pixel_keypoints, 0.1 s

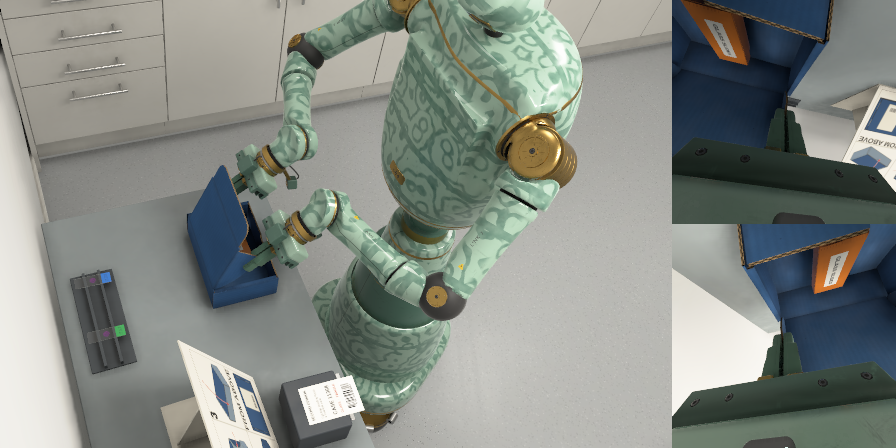R -252 -64 1648, -81 53 25, 36 78 -52, 2. L -182 83 1548, -80 55 24, 38 78 -49, 2. Base. Camera 1435, 15 -59 -80

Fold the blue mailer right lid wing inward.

R437421518390457507392464509 L465519519418565511415555508 B500500500
